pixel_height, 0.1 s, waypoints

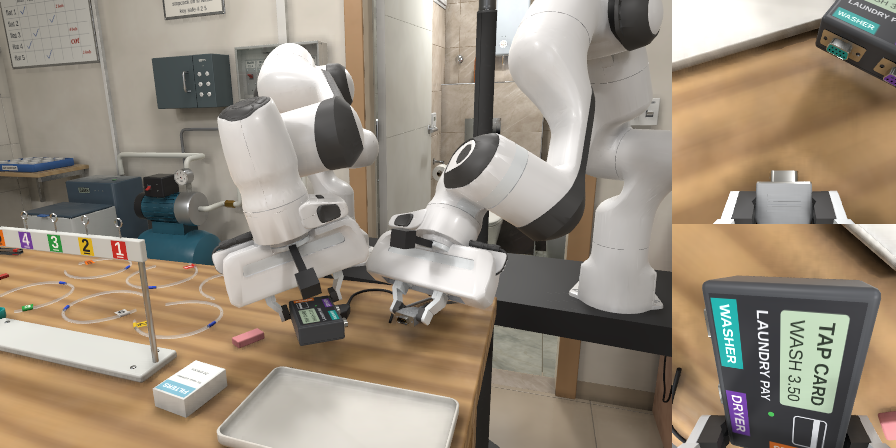R -49 287 657, 23 97 5, -94 24 -24, 62. L 96 306 657, -48 71 -52, -73 0 68, 30. Camera 348, -1 26 97, 100 4 0

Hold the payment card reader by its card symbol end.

R300309051501461500490 L378316028500508501470
